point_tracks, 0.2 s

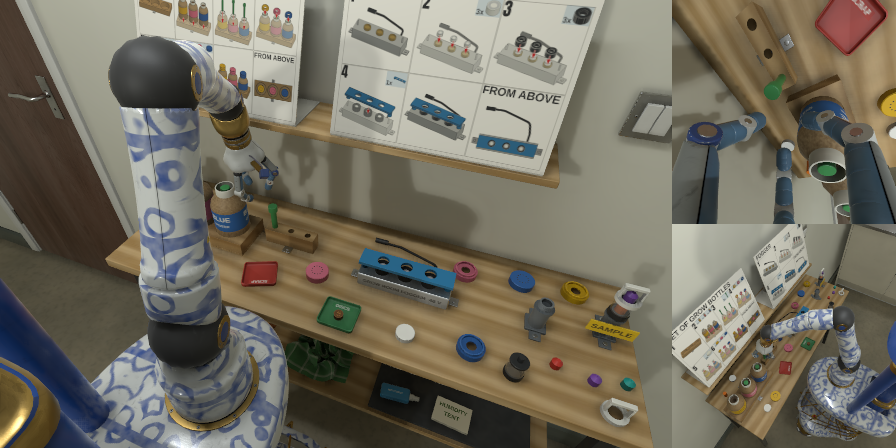R -199 -90 965, 7 59 80, -98 18 -4, 44, tips 0 -30 147, 26 15 147, -26 15 146. Base. Camera 747, 0 -75 -66
0: (241.2, 150.2, 0.869)
1: (267.0, 184.1, 0.967)
2: (241.2, 188.5, 0.964)
3: (0.000, -0.030, 0.147)
4: (0.026, 0.015, 0.147)
5: (-0.026, 0.015, 0.146)
base: (0.000, 0.000, 0.000)

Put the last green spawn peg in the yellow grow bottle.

0: (254.8, 158.6, 0.883)
1: (278.9, 191.5, 0.979)
2: (253.7, 195.9, 0.977)
3: (0.000, -0.031, 0.146)
